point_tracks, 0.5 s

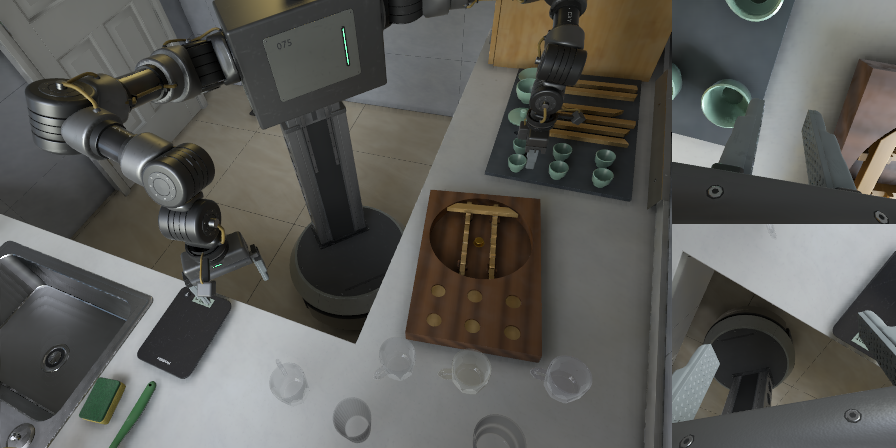R -197 119 862, 16 61 78, -92 37 -10, 110. L 523 -174 1186, 16 61 78, -31 78 -55, 31. Base. Camera 1010, -16 -61 -78
0: (210.7, 249.8, 0.768)
1: (265.3, 271.4, 0.868)
2: (202.2, 297.1, 0.855)
10: (539.0, 122.9, 1.093)
11: (529.3, 164.8, 1.172)
12: (530.7, 151.4, 1.200)
base: (0.000, 0.000, 0.000)

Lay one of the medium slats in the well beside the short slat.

0: (210.8, 249.9, 0.768)
1: (265.4, 271.5, 0.868)
2: (202.2, 297.2, 0.855)
10: (579.1, 95.0, 1.127)
11: (566.6, 137.4, 1.207)
12: (568.3, 125.1, 1.234)
